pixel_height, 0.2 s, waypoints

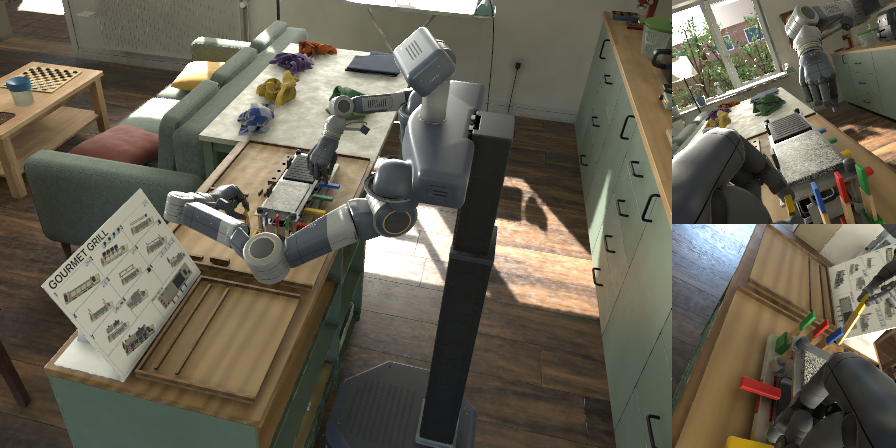R -7 993 1640, 0 100 0, -51 0 -86, 0, tips 21 44 80, 18 45 123, 6 43 75, -10 40 66, -23 39 59. L -231 963 1414, 48 83 30, -22 45 -87, 3, tips 15 -34 124, 16 -60 125, 7 -45 62, -10 -42 56, -22 -42 51. Base. Camera 1154, 2 58 82, 100 -3 0

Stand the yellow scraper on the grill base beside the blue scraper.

R324180161t501500499i499503501m500500500r500500500l500501500 L247205192500503488497t501488496i502512496m500500500r500500500l500500500 B500500500
